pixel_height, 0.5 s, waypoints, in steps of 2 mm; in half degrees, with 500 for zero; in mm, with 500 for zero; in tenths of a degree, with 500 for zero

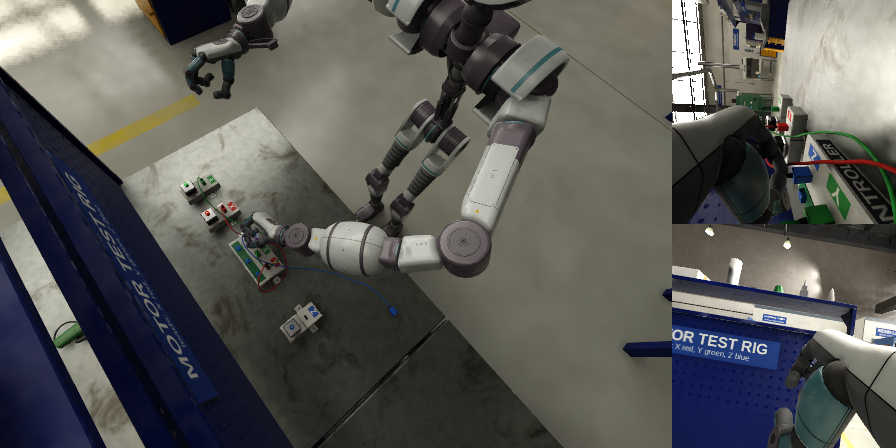R -301 703 659, -26 65 -71, -68 -65 -34, 17, tips 24 32 133, 25 85 135, 8 54 93. L -227 1035 365, -73 63 -27, 43 11 -89, 0, tips 20 -50 133, 28 -65 136, 9 -56 78. Base. Camera 1969, 7 92 38, 100 -8 0

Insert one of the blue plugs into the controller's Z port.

R206096632500500500501t500500500i499500500m500500500 L244238467500500500519t504520502i498479498m500502512 B500500500
